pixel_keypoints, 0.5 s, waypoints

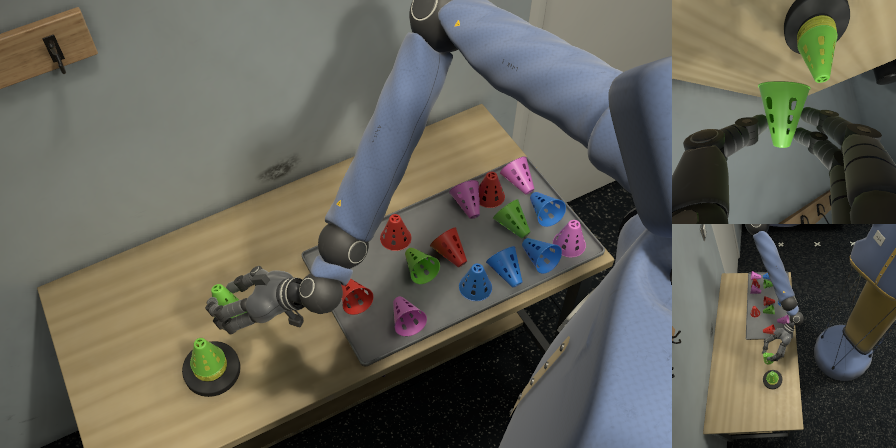R -219 149 1613, -73 11 68, -45 67 -59, 36, tips 0 -32 176, 15 30 178, -15 23 178. Base. Camera 1570, -8 -59 -80

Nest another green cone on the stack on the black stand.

R409665505365641488356668494t500508498i500493498m500493498 B500500500
